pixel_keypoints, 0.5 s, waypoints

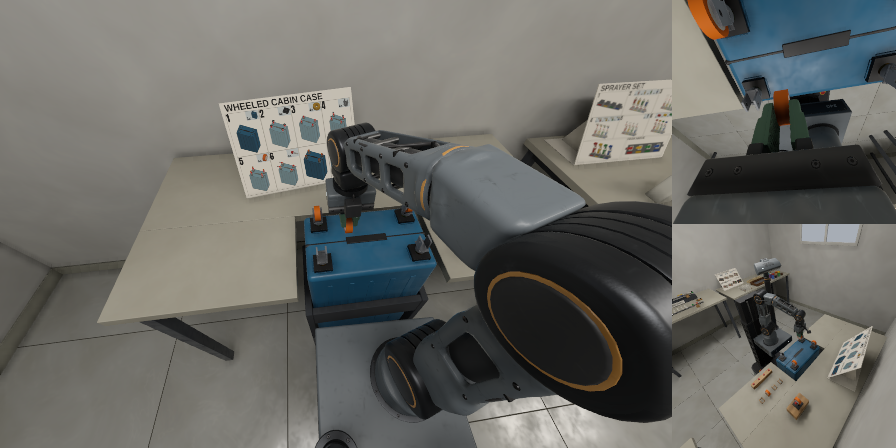R 29 -15 555, 0 61 79, 99 -11 8, 16. Base. Head -5 52. Camera 609, 0 -62 -79

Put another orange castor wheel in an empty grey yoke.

R476451483476508486484507485 B500500500 E500500
